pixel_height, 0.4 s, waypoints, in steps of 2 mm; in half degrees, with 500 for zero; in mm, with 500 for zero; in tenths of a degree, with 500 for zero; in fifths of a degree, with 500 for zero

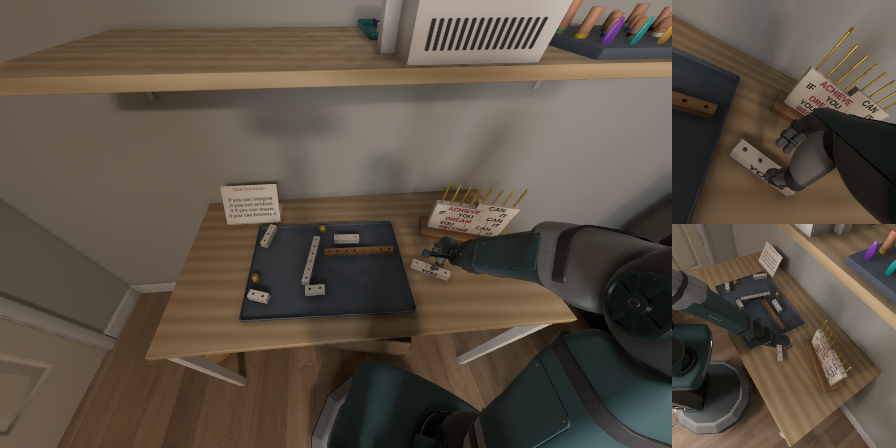R 315 612 383, -10 99 4, 42 1 91, 35, tips 15 22 124, 24 72 125, 6 72 126. Base. Head 26 49. Camera 1437, 0 75 66, 100 0 0

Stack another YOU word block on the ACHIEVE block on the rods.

R430267391501499499499t500500500i500500500m500500500 B500500500
